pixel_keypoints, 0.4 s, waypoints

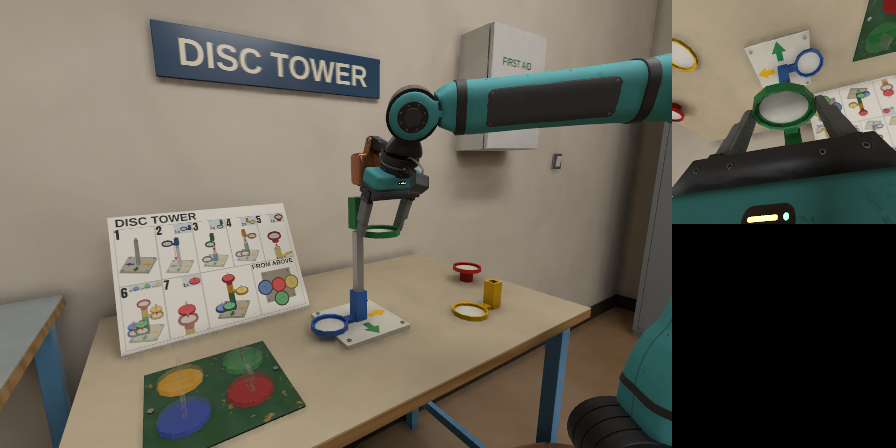R 90 6 645, -17 86 48, -87 10 -49, 82. Camera 369, -2 -98 -18

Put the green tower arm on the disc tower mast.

R559491524561560517526571530
